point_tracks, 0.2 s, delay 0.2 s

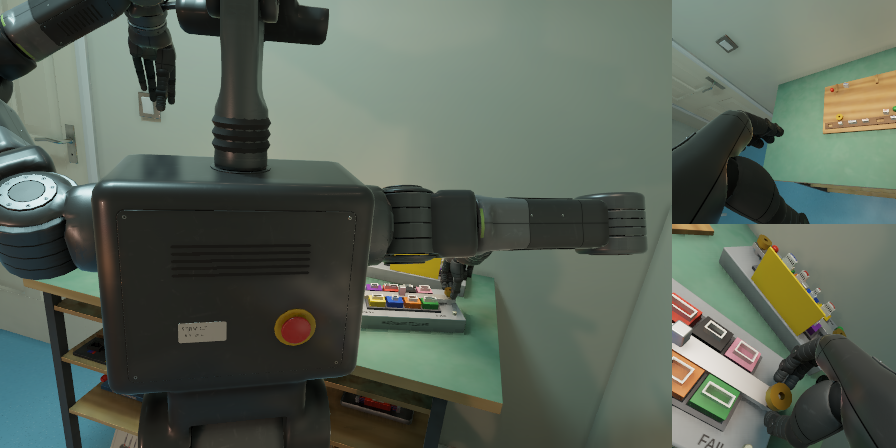R 290 166 1138, -9 94 34, -6 -34 94, 31, tips 15 24 124, 24 70 125, 6 70 126, -10 40 66, -21 39 59. L -319 -229 837, -9 94 34, 23 35 -91, 96, tips 15 12 123, 21 -106 124, 4 -106 125, -13 -107 122, -28 -104 102. Base. Camera 598, 9 -94 -34
0: (458.2, 244.8, 1.098)
1: (452.9, 293.5, 1.114)
2: (446.8, 283.8, 1.162)
3: (0.015, 0.024, 0.124)
4: (0.024, 0.070, 0.125)
5: (0.006, 0.070, 0.126)
6: (-0.010, 0.040, 0.066)
7: (-0.021, 0.039, 0.059)
10: (160.8, 30.3, 0.797)
11: (159.7, 103.4, 0.784)
12: (167.1, 97.1, 0.890)
13: (0.015, 0.012, 0.123)
14: (0.021, -0.106, 0.124)
15: (0.004, -0.106, 0.125)
16: (-0.013, -0.107, 0.122)
17: (-0.028, -0.104, 0.102)
base: (0.000, 0.000, 0.000)

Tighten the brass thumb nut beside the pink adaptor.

0: (458.5, 245.0, 1.099)
1: (457.4, 293.3, 1.119)
2: (443.3, 284.3, 1.160)
5: (0.006, 0.069, 0.125)
7: (-0.021, 0.039, 0.060)
10: (160.8, 30.3, 0.797)
11: (159.8, 103.4, 0.784)
12: (167.1, 97.2, 0.890)
